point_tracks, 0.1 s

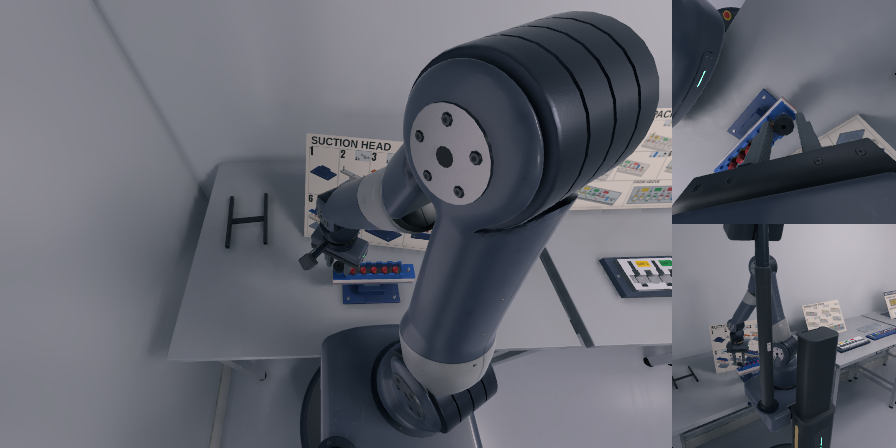R 7 97 675, -1 56 83, -88 -40 26, 35. Base. Head -2 56. Camera 744, 0 -56 -83
0: (338.7, 238.0, 0.576)
1: (348.2, 269.4, 0.668)
2: (327.6, 259.2, 0.682)
base: (0.000, 0.000, 0.000)
head: (-0.034, 0.978)

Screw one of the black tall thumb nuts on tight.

0: (338.9, 238.0, 0.575)
1: (349.6, 265.7, 0.673)
2: (326.3, 263.2, 0.676)
base: (0.000, 0.000, 0.001)
